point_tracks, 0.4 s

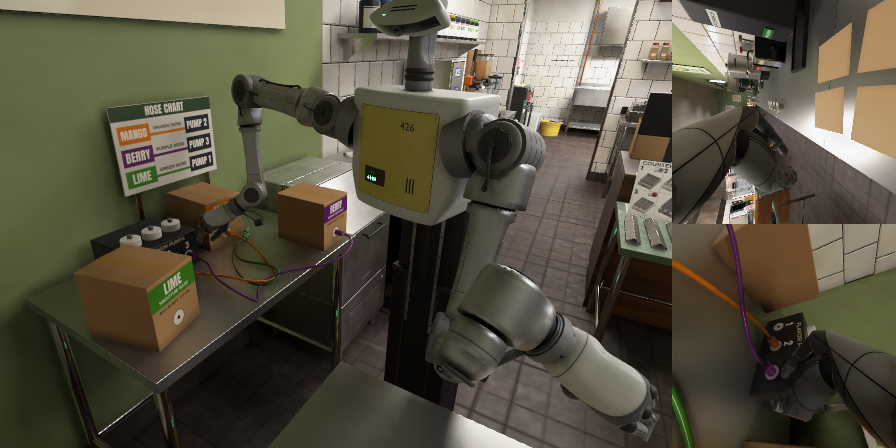R -440 53 1361, -49 60 63, -71 15 -69, 17, tips 15 28 134, 16 74 136, 7 48 72, -11 45 65. L 368 248 526, 59 51 63, -53 -35 77, 14, tips 15 -30 134, 17 -72 135, 7 -47 80, -11 -43 71. Base. Camera 709, 2 -91 -41
0: (216.9, 217.3, 1.285)
1: (211.2, 237.5, 1.374)
2: (201.2, 239.5, 1.348)
3: (0.015, 0.028, 0.134)
4: (0.016, 0.074, 0.136)
5: (0.007, 0.048, 0.072)
6: (-0.011, 0.045, 0.065)
10: (597.5, 388.3, 0.450)
11: (600.1, 401.7, 0.539)
12: (627.3, 419.8, 0.513)
13: (0.015, -0.030, 0.134)
14: (0.017, -0.072, 0.135)
15: (0.007, -0.047, 0.080)
16: (-0.011, -0.043, 0.071)
base: (0.000, 0.000, 0.000)

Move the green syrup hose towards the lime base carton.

0: (223.6, 215.5, 1.325)
1: (229.6, 235.0, 1.425)
2: (218.8, 235.9, 1.414)
3: (0.015, 0.027, 0.134)
5: (0.007, 0.047, 0.079)
6: (-0.011, 0.044, 0.070)
10: (596.3, 388.1, 0.450)
11: (599.3, 401.5, 0.538)
12: (626.1, 419.4, 0.513)
14: (0.016, -0.072, 0.135)
15: (0.007, -0.047, 0.081)
